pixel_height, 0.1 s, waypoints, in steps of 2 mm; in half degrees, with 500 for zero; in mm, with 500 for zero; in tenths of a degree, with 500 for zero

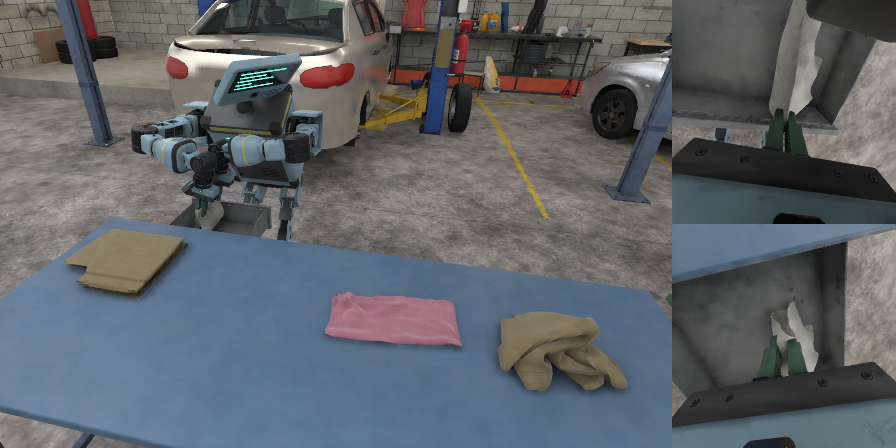R -493 759 1345, -20 98 4, -96 -21 20, 10. L -465 758 1470, -20 98 4, -96 -20 19, 4. Base. Camera 1588, 1 51 86, 100 -2 0

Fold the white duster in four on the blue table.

R198207423500500494496 L214192424499500494502 B500500500
